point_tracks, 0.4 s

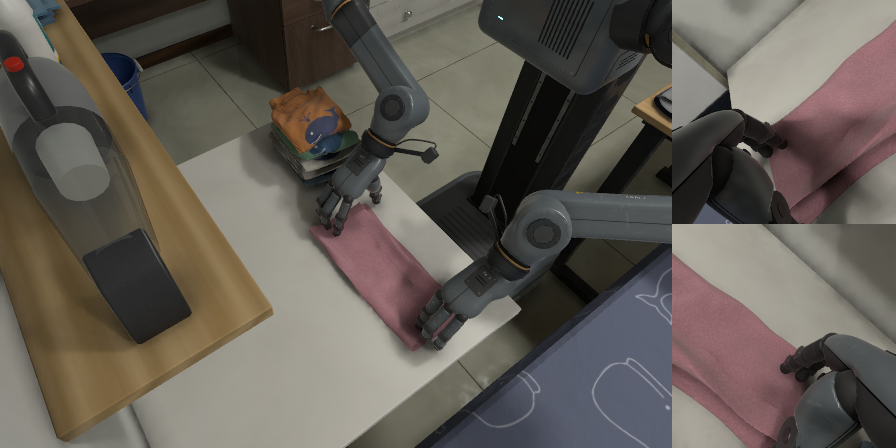R 38 -23 919, 0 58 81, -79 50 -36, 95, tips 17 -8 123, 29 101 125, 6 106 124, -17 101 121. L 195 149 799, -1 58 82, 83 -45 33, 96, tips 16 8 123, 29 -102 125, 6 -106 124, -17 -101 122. Base. Camera 1496, 0 -57 -82
0: (356.6, 169.8, 0.822)
1: (376.4, 197.0, 0.940)
2: (330.9, 226.0, 0.898)
3: (0.017, -0.008, 0.123)
4: (0.029, 0.101, 0.125)
5: (0.006, 0.106, 0.124)
6: (-0.017, 0.101, 0.121)
10: (466.3, 276.6, 0.701)
11: (474.6, 293.7, 0.818)
12: (423.3, 328.4, 0.780)
13: (0.016, 0.008, 0.123)
14: (0.029, -0.102, 0.125)
15: (0.006, -0.106, 0.124)
16: (-0.017, -0.101, 0.122)
base: (0.000, 0.000, 0.000)

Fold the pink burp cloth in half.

0: (354.2, 172.2, 0.823)
1: (375.0, 198.5, 0.941)
2: (329.3, 228.0, 0.900)
3: (0.017, -0.011, 0.122)
4: (0.029, 0.104, 0.124)
5: (0.006, 0.110, 0.124)
6: (-0.017, 0.105, 0.121)
10: (463.7, 280.4, 0.702)
11: (473.3, 295.8, 0.819)
12: (421.8, 331.2, 0.783)
13: (0.016, 0.011, 0.122)
14: (0.029, -0.106, 0.124)
15: (0.006, -0.111, 0.124)
16: (-0.017, -0.105, 0.121)
